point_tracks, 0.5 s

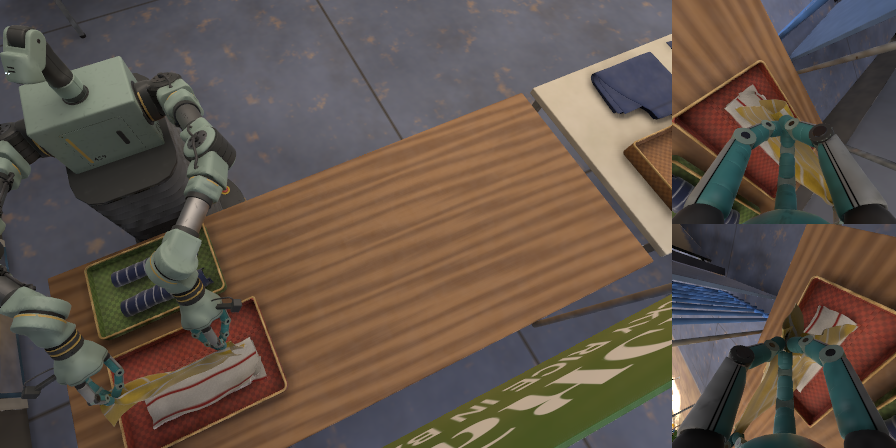R -490 372 836, 25 84 49, -24 -43 87, 3, tips 0 -7 148, 8 8 147, -8 7 147. L -260 271 878, 25 81 52, 32 44 -84, 0, tips 0 2 147, -3 -9 145, -10 0 143. Base. Camera 1203, 1 -37 -93
0: (76.6, 358.1, 0.778)
1: (106.8, 399.7, 0.826)
2: (109.7, 390.8, 0.846)
3: (0.000, -0.007, 0.148)
4: (0.008, 0.008, 0.147)
5: (-0.008, 0.007, 0.147)
10: (197.4, 305.0, 0.816)
11: (220.9, 345.3, 0.870)
12: (220.2, 339.2, 0.887)
13: (0.000, 0.002, 0.147)
14: (-0.003, -0.009, 0.145)
15: (-0.010, 0.000, 0.143)
base: (0.000, 0.000, 0.000)

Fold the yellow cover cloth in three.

0: (82.6, 376.6, 0.775)
1: (109.7, 426.9, 0.796)
2: (113.6, 415.7, 0.827)
3: (0.000, 0.014, 0.136)
4: (-0.013, -0.008, 0.131)
5: (0.014, -0.008, 0.131)
10: (203.6, 320.5, 0.814)
11: (227.0, 368.1, 0.841)
12: (226.7, 358.6, 0.873)
13: (0.000, -0.016, 0.135)
14: (-0.018, 0.011, 0.129)
15: (0.007, 0.004, 0.133)
